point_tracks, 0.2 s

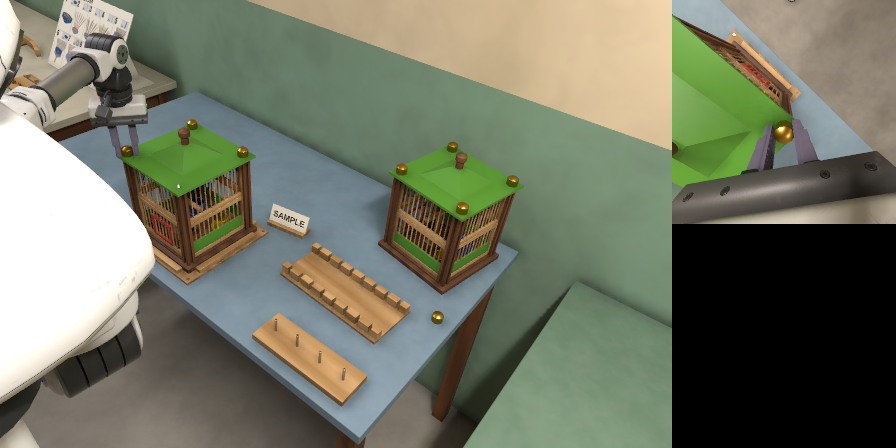R -466 -165 1181, -7 78 62, -96 12 -25, 24. Base. Camera 889, 7 -78 -63
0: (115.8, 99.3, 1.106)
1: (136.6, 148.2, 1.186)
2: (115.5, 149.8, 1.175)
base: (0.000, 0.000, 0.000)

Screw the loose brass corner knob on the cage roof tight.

0: (116.2, 99.7, 1.107)
1: (140.6, 148.2, 1.189)
2: (112.4, 150.4, 1.175)
